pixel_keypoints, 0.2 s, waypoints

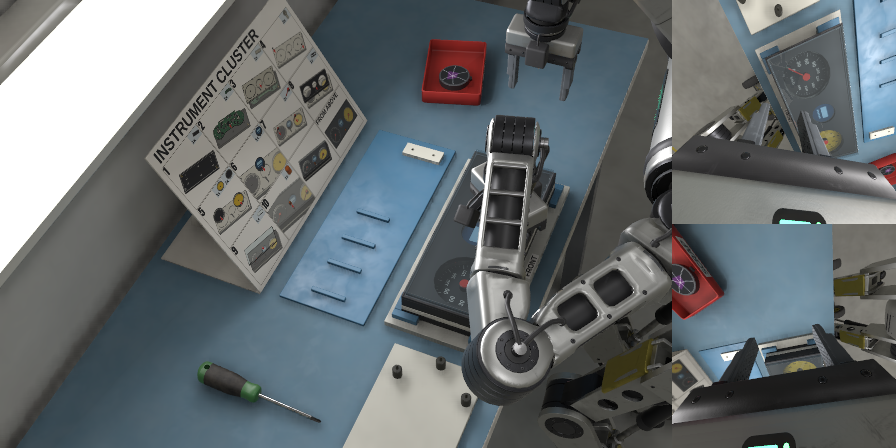R 337 -230 1590, 8 63 77, 90 29 -33, 76. L 240 26 1362, 8 63 77, -49 -65 58, 40. Base. Camera 1245, -8 -63 -77

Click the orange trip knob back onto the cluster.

done
